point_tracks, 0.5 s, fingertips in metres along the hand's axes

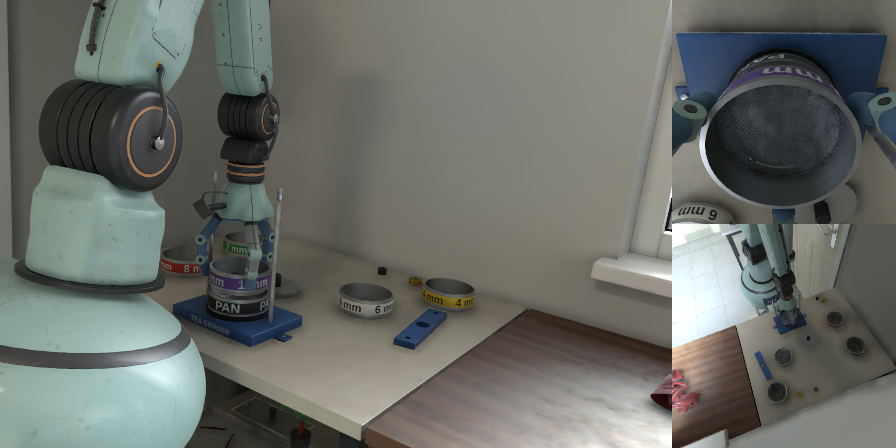R -156 76 1051, -9 97 24, -42 -25 87, 92, tips 0 -56 147, 46 26 147, -47 26 147. Base. Camera 1168, 10 -97 -23
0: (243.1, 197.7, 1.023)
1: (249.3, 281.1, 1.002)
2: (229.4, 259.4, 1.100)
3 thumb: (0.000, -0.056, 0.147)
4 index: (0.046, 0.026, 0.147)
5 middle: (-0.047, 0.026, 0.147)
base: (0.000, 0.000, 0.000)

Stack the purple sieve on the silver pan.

0: (243.1, 205.6, 1.026)
1: (247.6, 287.0, 1.013)
2: (230.8, 268.2, 1.096)
3 thumb: (0.000, -0.052, 0.147)
4 index: (0.041, 0.023, 0.147)
5 middle: (-0.041, 0.024, 0.147)
